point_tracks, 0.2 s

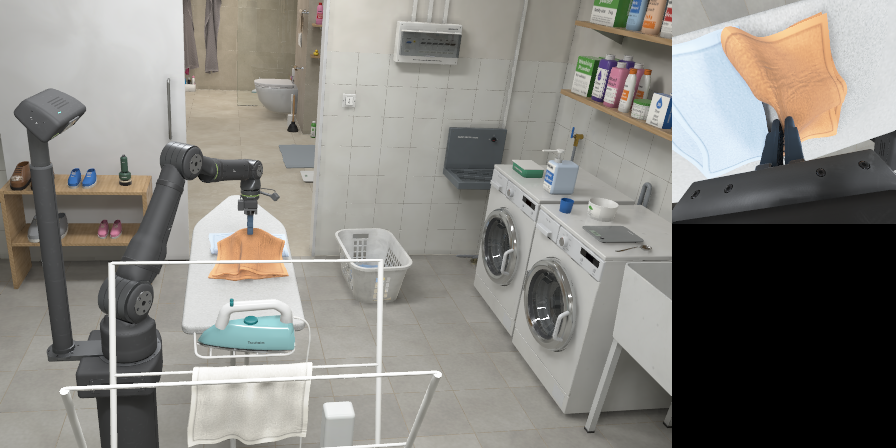R -311 25 2241, -4 97 24, 16 24 -96, 5. Camera 1928, 7 -92 -39
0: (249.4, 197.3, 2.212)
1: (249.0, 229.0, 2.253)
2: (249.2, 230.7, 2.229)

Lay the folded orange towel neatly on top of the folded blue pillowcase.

0: (249.6, 193.8, 2.238)
1: (249.4, 225.3, 2.277)
2: (249.4, 226.7, 2.257)
